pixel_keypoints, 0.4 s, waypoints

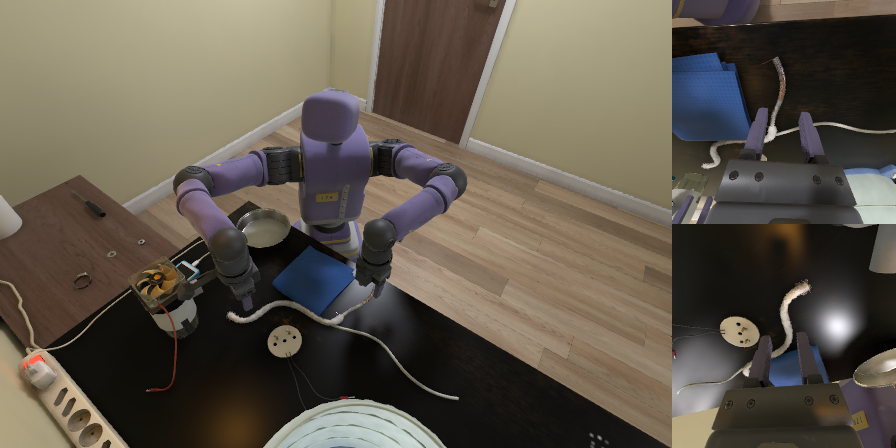R -198 160 760, -3 69 72, -59 -60 54, 29. L 79 145 822, -3 69 72, 69 54 -49, 36. Camera 758, 3 -70 -72

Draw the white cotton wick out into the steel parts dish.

R412582587425638580413616575 L536567551539622546522600546
